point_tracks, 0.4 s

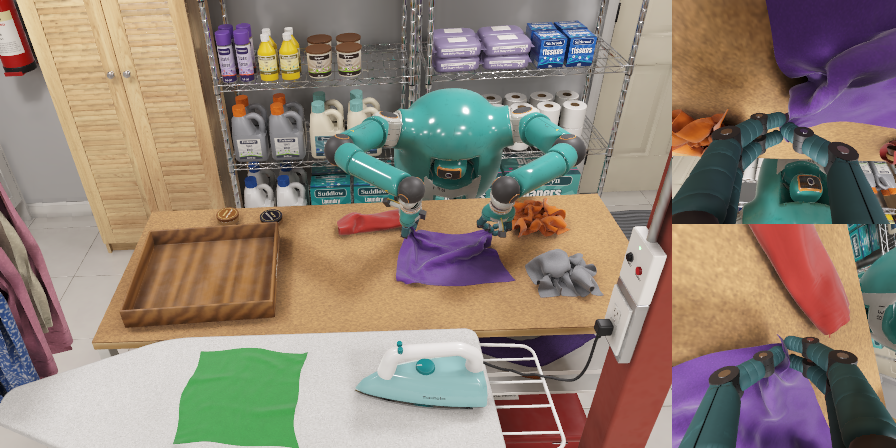R 220 14 1767, 9 44 89, 39 -84 38, 0, tips 0 -7 143, 12 8 145, -12 9 145. L 462 16 1735, 10 45 89, -99 1 10, 0, tips 0 5 142, 12 -6 144, -12 -8 145. Base. Camera 1102, -5 -81 -58
0: (409.3, 209.1, 1.660)
1: (407.1, 230.4, 1.763)
2: (409.4, 224.8, 1.771)
3: (0.000, -0.007, 0.143)
4: (0.012, 0.008, 0.145)
5: (-0.012, 0.009, 0.145)
10: (498.0, 209.4, 1.629)
11: (488.4, 228.4, 1.736)
12: (495.3, 228.4, 1.734)
13: (0.000, 0.005, 0.142)
14: (0.012, -0.006, 0.144)
15: (-0.012, -0.008, 0.145)
base: (0.000, 0.000, 0.000)

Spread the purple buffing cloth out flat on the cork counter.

0: (409.4, 211.8, 1.679)
1: (407.1, 233.4, 1.781)
2: (409.3, 227.8, 1.789)
3: (0.000, 0.010, 0.134)
4: (0.012, -0.006, 0.138)
5: (-0.012, -0.006, 0.138)
10: (497.3, 213.6, 1.645)
11: (487.8, 232.9, 1.751)
12: (494.7, 232.9, 1.749)
13: (0.000, -0.009, 0.134)
14: (0.012, 0.006, 0.138)
15: (-0.012, 0.006, 0.138)
